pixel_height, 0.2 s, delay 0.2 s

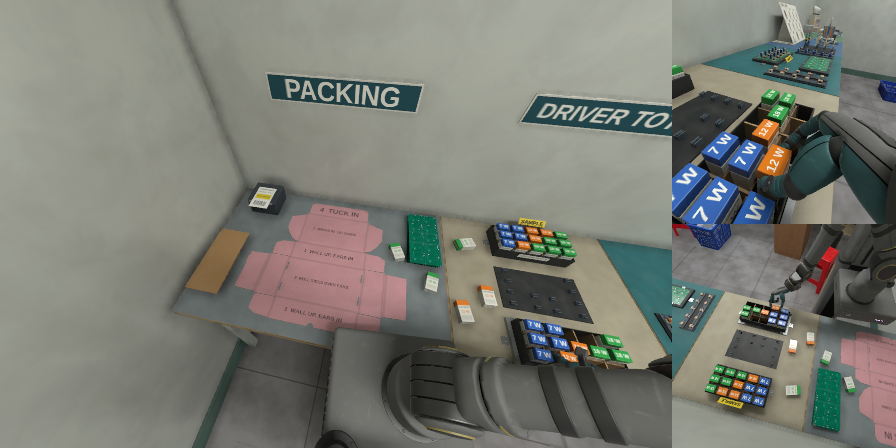R 594 679 100, 8 79 61, 98 6 -20, 21, tips 13 16 105, 13 62 105, 5 36 54. Base. Camera 752, 0 78 62, 100 0 0

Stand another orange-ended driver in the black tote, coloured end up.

R566359066500500500503t500497500i500503500m500500501 B500500500
